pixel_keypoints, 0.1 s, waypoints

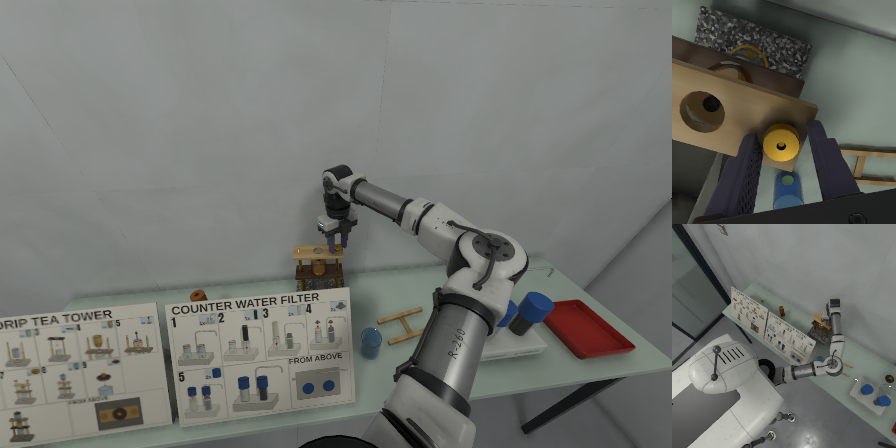R 6 70 699, 0 82 57, 81 -33 48, 36. Base. Camera 701, 0 -82 -57

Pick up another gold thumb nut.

R500478488493532488507523488 B500500500
